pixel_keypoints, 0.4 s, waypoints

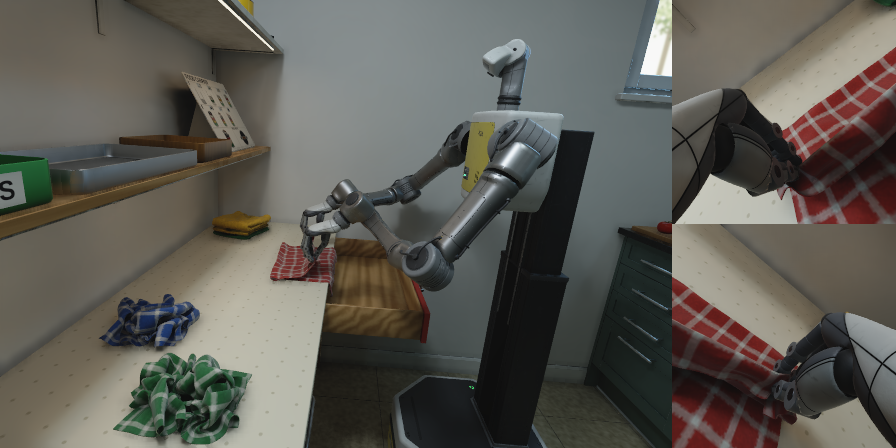R -107 44 1509, -22 95 24, -97 -19 -11, 0, tips 19 52 131, 27 62 137, 5 57 136, -11 51 131. L -78 108 1251, -21 94 26, 98 20 7, 0, tips 18 -45 134, 26 -53 135, 9 -59 136, -11 -51 132. Base. Camera 1313, 7 -96 -26

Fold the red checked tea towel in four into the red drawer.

R481477502478520503473518503t503528483i494472487m501489494r500500500 L485502504483553504477552504t505463479i493521489m497515493r500500500 B500500500
